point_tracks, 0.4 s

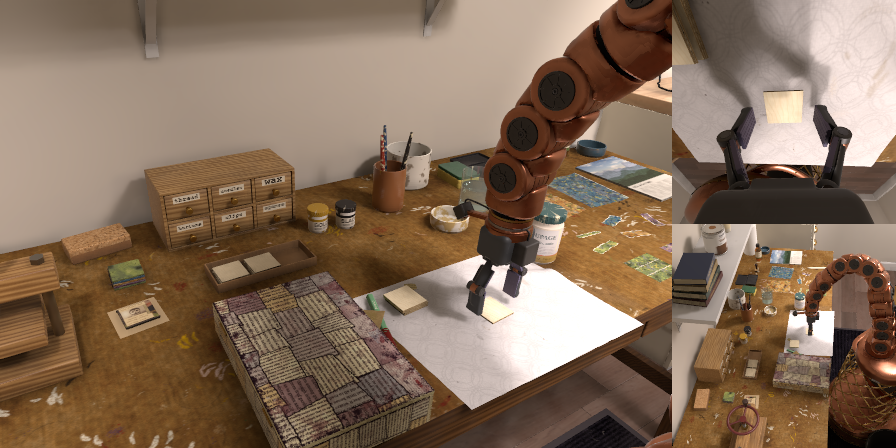R 255 121 829, -2 88 48, 83 -25 50, 75. Camera 1273, 2 -88 -48
0: (505.9, 233.3, 0.771)
1: (472.2, 307.3, 0.805)
2: (511.6, 288.2, 0.853)

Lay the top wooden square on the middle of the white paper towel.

0: (514.1, 192.6, 0.739)
1: (473.7, 273.7, 0.767)
2: (523.5, 252.0, 0.825)
